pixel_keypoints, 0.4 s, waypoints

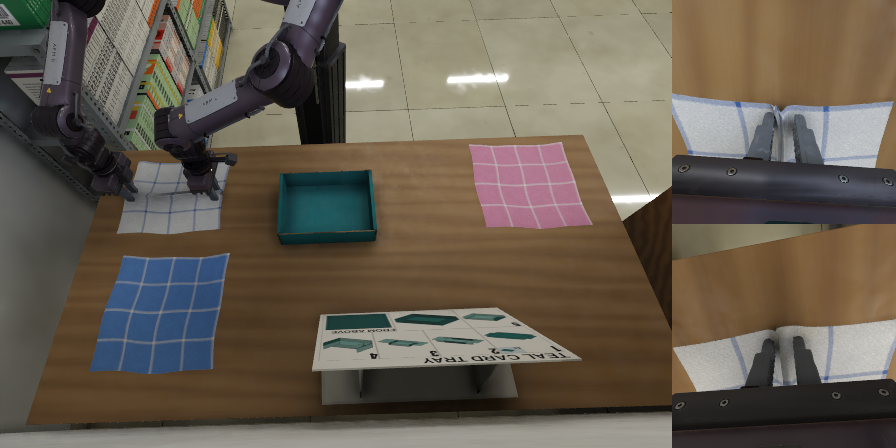R -581 -86 1031, 2 47 88, 5 -88 47, 19. L -342 -89 1027, 2 47 88, -5 88 -47, 20. Base. Camera 871, -2 -47 -88

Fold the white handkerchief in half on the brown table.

R272415501295460503298447499 L365414504378460505380446501 B500500500
